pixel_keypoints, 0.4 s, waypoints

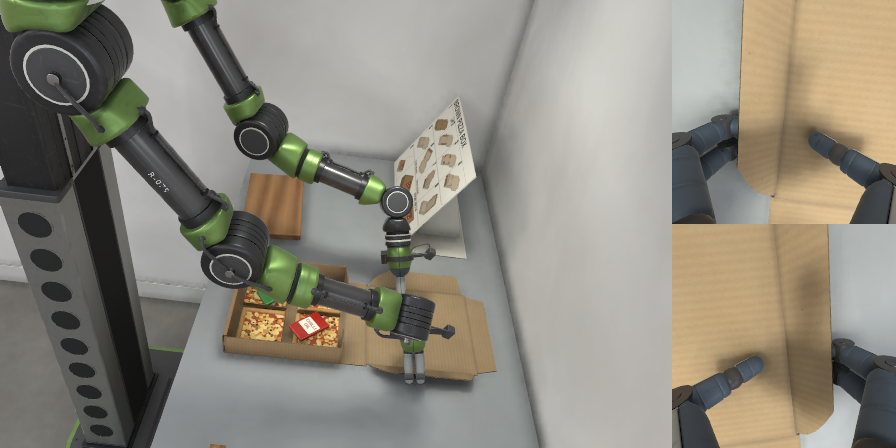R 168 309 1222, 11 80 58, -6 59 -80, 42, tips 0 -28 127, 12 32 133, -12 30 131. L 161 161 1395, 12 73 67, -4 68 -73, 47, tips 0 32 128, 12 -33 132, -12 -30 131. Base. Camera 1828, 9 -76 -64

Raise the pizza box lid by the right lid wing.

R575640517577697499577721499t500499501i500497498m500498499 L564559482566614500565582490t500500503i500506495m500501499 B500500500
